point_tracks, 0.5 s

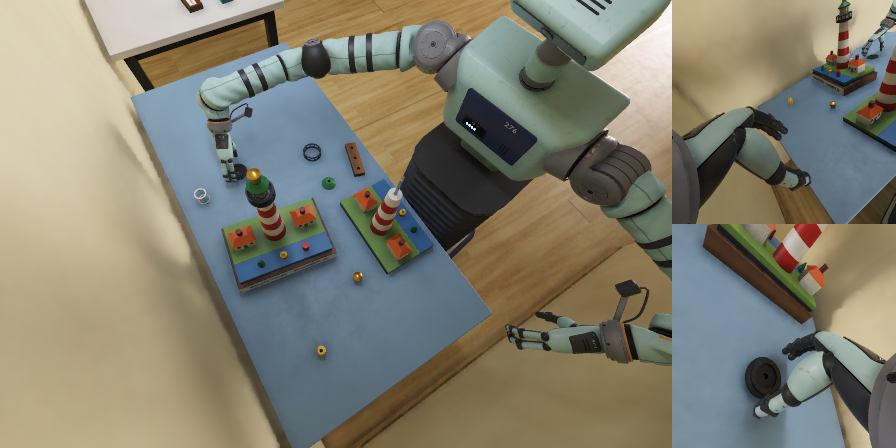R -309 -174 910, -5 39 92, 3 92 -39, 76, tips 13 -4 105, 18 84 106, 4 85 105. L 372 193 588, -21 -1 98, 92 -35 20, 60, tips 13 -3 104, 18 -76 106, 3 -75 105. Base. Camera 819, 5 -39 -92
0: (220.8, 139.7, 0.800)
1: (234.4, 152.2, 0.929)
2: (231.1, 179.1, 0.891)
3: (0.013, -0.004, 0.105)
4: (0.018, 0.084, 0.106)
5: (0.004, 0.085, 0.105)
10: (589.6, 347.8, 0.470)
11: (541.7, 313.7, 0.595)
12: (509.2, 330.5, 0.580)
13: (0.013, -0.003, 0.104)
14: (0.018, -0.076, 0.106)
15: (0.003, -0.075, 0.105)
base: (0.000, 0.000, 0.000)

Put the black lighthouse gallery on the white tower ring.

0: (225.2, 145.7, 0.822)
1: (237.6, 159.4, 0.948)
2: (235.0, 181.1, 0.917)
3: (0.013, 0.006, 0.105)
4: (0.018, 0.074, 0.106)
5: (0.004, 0.074, 0.105)
10: (589.4, 347.8, 0.470)
11: (541.6, 313.6, 0.595)
12: (509.0, 330.6, 0.580)
14: (0.018, -0.075, 0.106)
